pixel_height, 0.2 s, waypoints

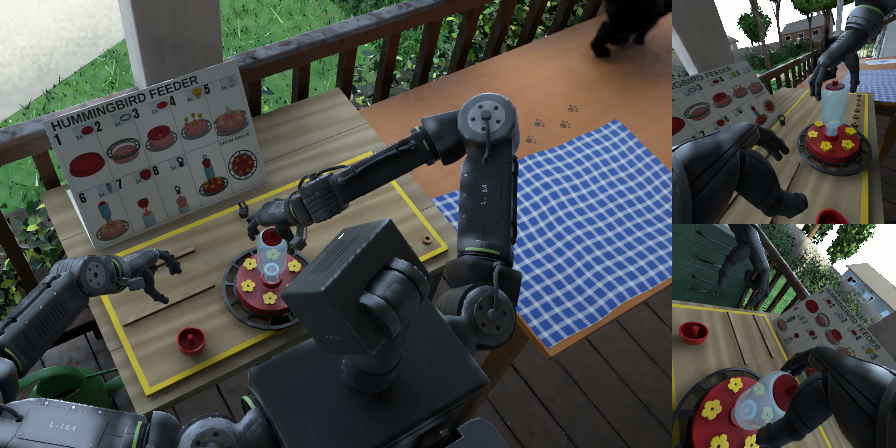R -30 1091 742, 3 100 -3, -89 4 45, 67, tips 12 -1 104, 20 79 105, 5 79 105, -9 34 54, -18 33 47. L -215 1108 648, 49 87 -7, -15 0 -99, 50, tips 13 -8 104, 20 -71 105, 5 -70 105, -8 -34 55, -18 -33 50. Base. Camera 1281, 7 81 59, 100 -8 0

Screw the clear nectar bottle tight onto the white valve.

R271239191500438503499t500500500i500500500m500501500r500500501l500500501 L168283173500500500499t500500500i501500499m500500500r500500500l500500500 B500500500
